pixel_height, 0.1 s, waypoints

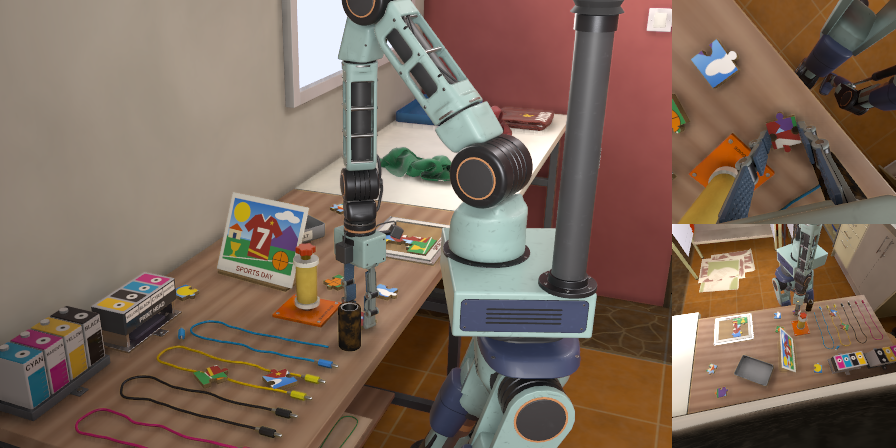R 39 769 1417, 0 100 0, 63 0 -78, 47. Base. Camera 795, 0 37 93, 100 1 0

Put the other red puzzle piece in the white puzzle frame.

R363286065500500500496
